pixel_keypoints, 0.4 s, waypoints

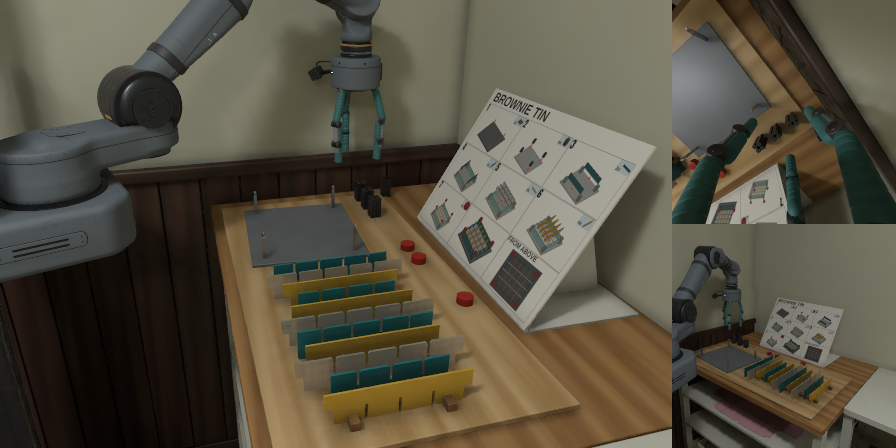R 37 -153 1196, -1 92 40, -33 -38 86, 83. Base. Camera 470, 0 -91 -41

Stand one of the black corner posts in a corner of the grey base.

R524333526527422540519408511
